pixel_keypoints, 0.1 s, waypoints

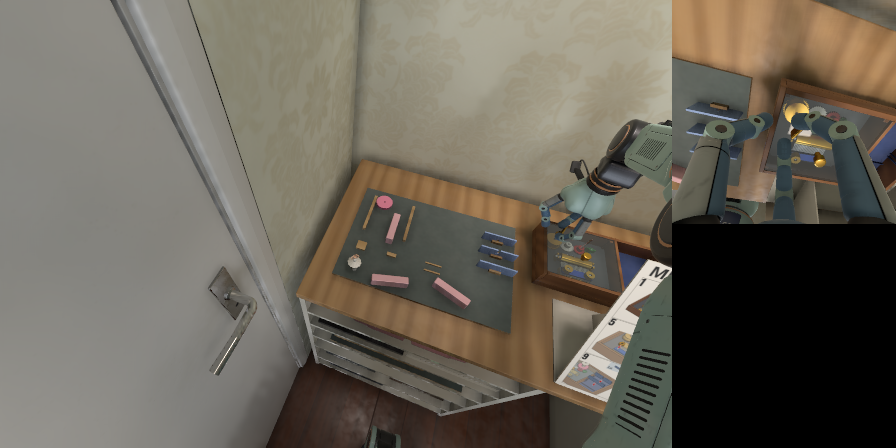R 534 7 742, 0 57 82, 81 48 -34, 27, tips 0 -23 147, 17 8 145, -19 12 146. Base. Camera 698, 0 -58 -82

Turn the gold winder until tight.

R761466484714505488738521485t500499500i505503502m500501500 B500500500
